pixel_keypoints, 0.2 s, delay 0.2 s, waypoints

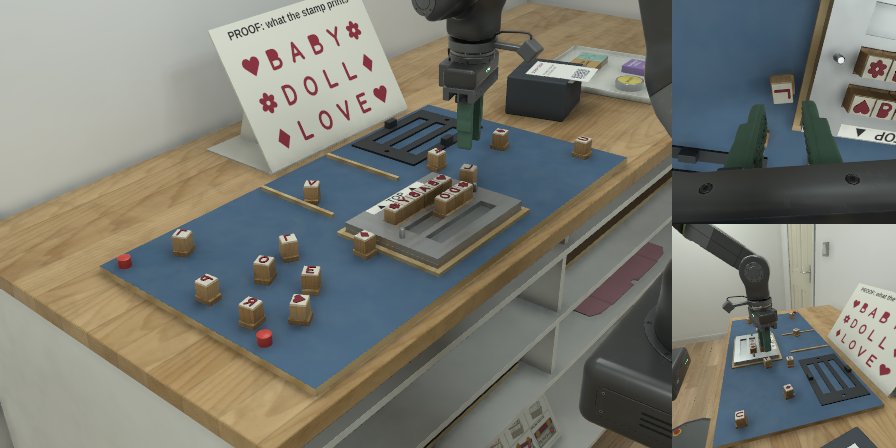R 199 -131 1273, 4 88 48, -46 44 -77, 28. Camera 604, -4 -87 -48

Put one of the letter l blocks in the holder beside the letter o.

R634268506
